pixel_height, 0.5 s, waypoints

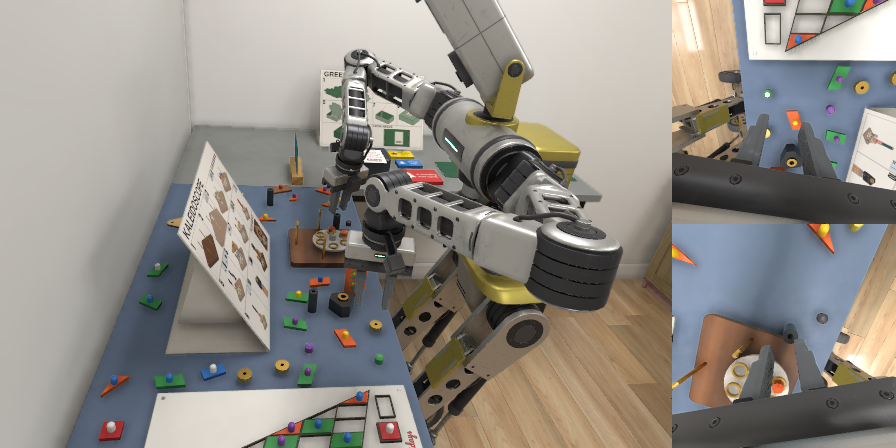R 57 592 1135, -11 98 14, 79 0 62, 25. L 109 523 667, 0 100 0, -99 0 10, 35. Base. Camera 675, 4 49 87, 100 -9 0

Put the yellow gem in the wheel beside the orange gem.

R341188050484503488504 L371298152500500500500 B500500500
